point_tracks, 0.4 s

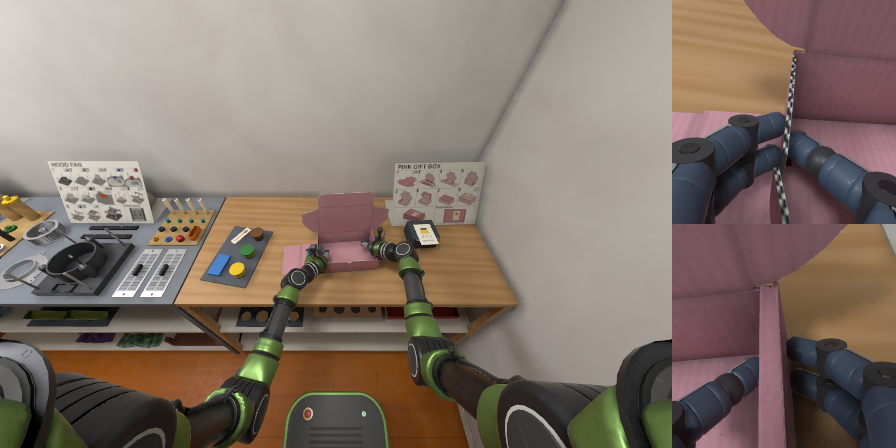R 163 76 1013, -7 -17 98, 100 -5 7, 11, tips 0 -19 144, 12 9 145, -12 9 146. L -80 108 965, -4 -38 92, 100 -4 2, 0, tips 0 9 145, 12 -6 147, -12 -7 146. Base. Head 0 48. Camera 839, 0 -67 -74
0: (378.1, 247.1, 0.895)
1: (367.7, 240.0, 1.012)
2: (374.4, 239.6, 1.014)
3: (0.000, -0.019, 0.144)
4: (0.012, 0.009, 0.145)
5: (-0.012, 0.009, 0.146)
10: (315.2, 263.2, 0.854)
11: (318.8, 248.0, 0.966)
12: (314.1, 248.2, 0.965)
13: (0.000, 0.009, 0.145)
14: (0.012, -0.006, 0.147)
15: (-0.012, -0.007, 0.146)
base: (0.000, 0.000, 0.000)
head: (0.001, 0.837)

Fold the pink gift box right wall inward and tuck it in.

0: (377.3, 250.1, 0.902)
1: (365.8, 241.5, 1.017)
2: (374.4, 240.9, 1.020)
3: (0.000, -0.018, 0.145)
4: (0.012, 0.019, 0.147)
5: (-0.012, 0.019, 0.146)
10: (315.8, 264.8, 0.861)
11: (318.9, 248.8, 0.971)
12: (314.3, 249.0, 0.970)
13: (0.000, 0.001, 0.142)
14: (0.012, 0.001, 0.144)
15: (-0.012, 0.000, 0.143)
head: (0.003, 0.838)
